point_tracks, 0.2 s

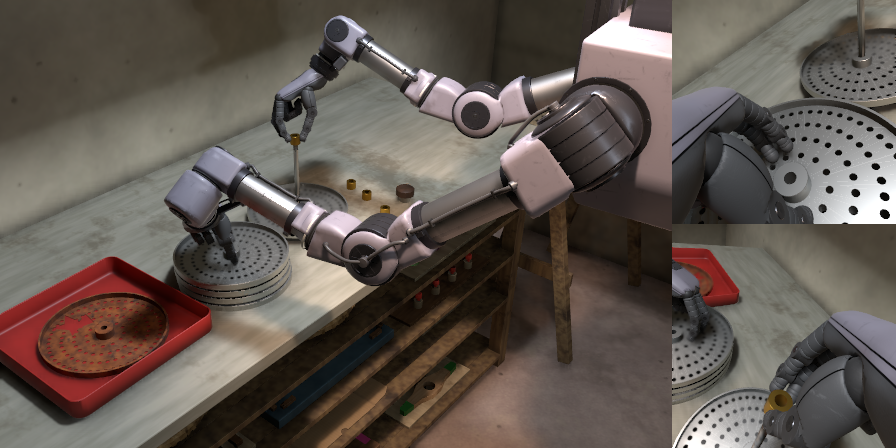R -85 -182 1575, 0 98 22, -100 0 -1, 14, tips 15 31 124, 22 61 125, 5 60 125, -12 43 56, -28 40 51. L -202 46 1453, 27 75 60, 32 52 -79, 51, tips 15 -15 124, 24 -81 126, 5 -80 125, -11 -40 66, -27 -38 59. Base. Camera 866, -1 -85 -52
0: (293.1, 75.3, 1.549)
1: (302.0, 134.5, 1.575)
2: (285.7, 134.5, 1.575)
3: (0.015, 0.031, 0.124)
4: (0.022, 0.061, 0.125)
5: (0.005, 0.060, 0.125)
6: (-0.012, 0.043, 0.056)
7: (-0.028, 0.040, 0.051)
10: (205.0, 198.5, 1.381)
11: (232.8, 257.3, 1.425)
12: (224.8, 237.1, 1.481)
13: (0.015, -0.015, 0.124)
14: (0.024, -0.081, 0.126)
15: (0.005, -0.080, 0.125)
16: (-0.011, -0.040, 0.066)
17: (-0.027, -0.038, 0.059)
base: (0.000, 0.000, 0.000)

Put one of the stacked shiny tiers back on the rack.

0: (293.3, 79.5, 1.553)
1: (298.9, 138.5, 1.580)
2: (289.0, 138.5, 1.580)
3: (0.017, 0.049, 0.118)
4: (0.021, 0.050, 0.121)
5: (0.005, 0.052, 0.121)
7: (-0.027, 0.040, 0.051)
10: (205.1, 199.9, 1.383)
11: (231.8, 256.0, 1.434)
12: (225.9, 241.0, 1.476)
13: (0.015, -0.025, 0.124)
14: (0.023, -0.070, 0.125)
15: (0.005, -0.069, 0.125)
16: (-0.012, -0.040, 0.066)
17: (-0.028, -0.038, 0.059)
